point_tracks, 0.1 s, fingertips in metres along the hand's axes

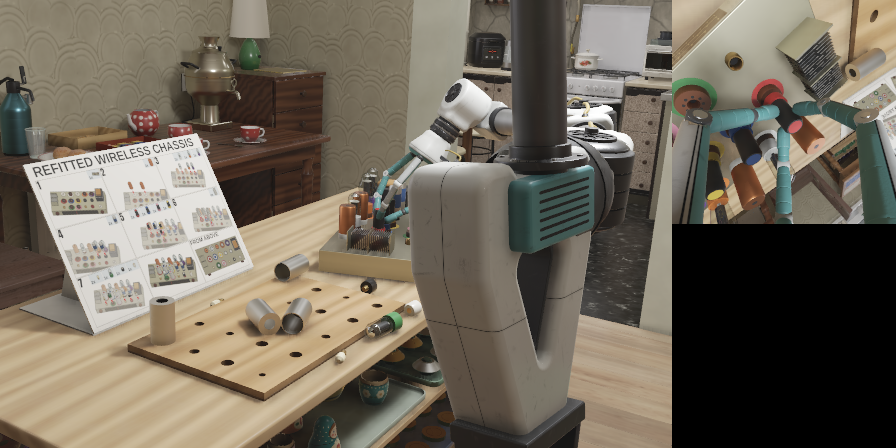R 99 -19 1673, -58 80 14, -80 -54 -26, 19, tips 0 -13 198, 15 8 198, -16 8 198. Base. Camera 548, 3 -96 -28
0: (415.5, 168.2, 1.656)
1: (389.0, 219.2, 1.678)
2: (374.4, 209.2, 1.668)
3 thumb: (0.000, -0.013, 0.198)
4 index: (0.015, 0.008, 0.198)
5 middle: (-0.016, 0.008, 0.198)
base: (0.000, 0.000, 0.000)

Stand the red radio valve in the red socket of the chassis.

0: (415.6, 170.3, 1.658)
1: (386.3, 219.3, 1.677)
2: (377.4, 213.3, 1.671)
4 index: (-0.004, 0.006, 0.192)
5 middle: (0.003, 0.006, 0.192)
